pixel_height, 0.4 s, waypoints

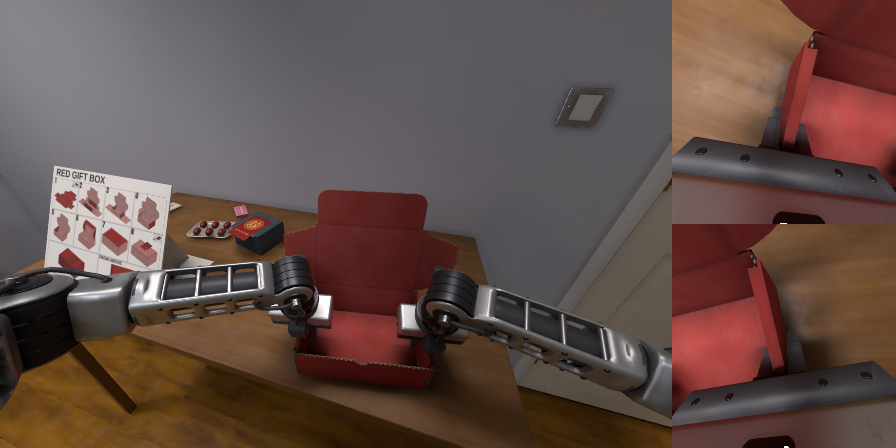R 170 476 313, 3 95 30, 99 1 -12, 10. L -58 475 343, 4 95 30, 99 -1 -12, 11. Base. Head -2 32. Camera 497, 0 53 85, 100 0 0

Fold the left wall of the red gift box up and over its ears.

R417346000501501499499 L309333000501499501499 B500500500
